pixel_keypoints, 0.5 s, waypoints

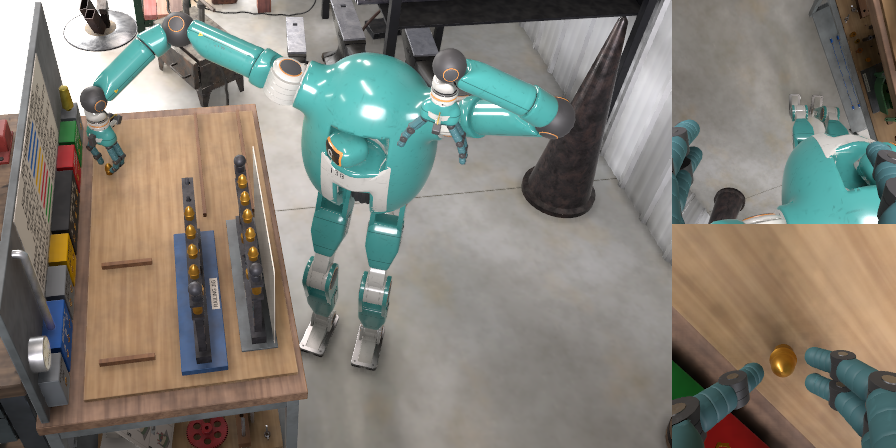R -669 -178 2212, -7 67 74, 89 37 -25, 32, tips 0 -25 146, 12 24 147, -12 24 147. L 227 -177 1773, -6 68 73, -96 -24 15, 126, tips 0 75 145, 12 -74 147, -12 -74 147. Base. Camera 2446, 6 -68 -73

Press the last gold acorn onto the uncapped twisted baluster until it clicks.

R267368505270411503276415507t500537483i500470489m500470490 L603327500565377500626398500 B500500500
